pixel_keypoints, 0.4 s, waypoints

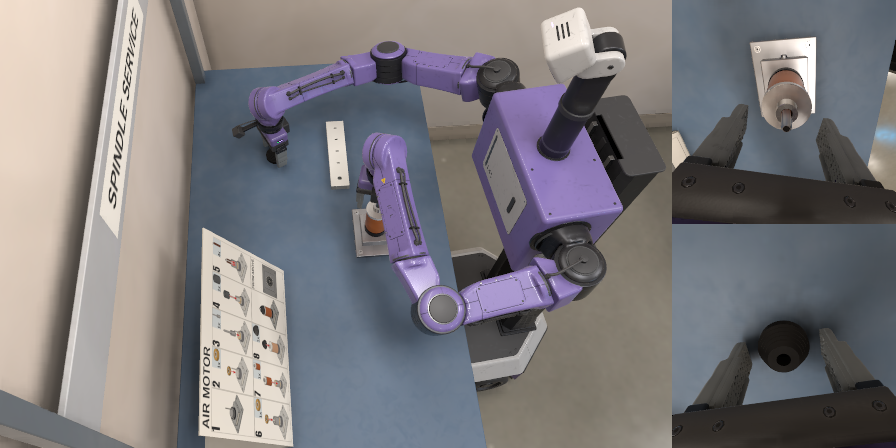R -170 -201 1620, 0 47 88, -51 -76 40, 72. L 99 -47 1378, 0 47 88, 98 17 -9, 72. Base. Camera 1354, 0 -47 -88

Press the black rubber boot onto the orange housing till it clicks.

R434354503444405506434381499 L535472448551503460513520444 B500500500
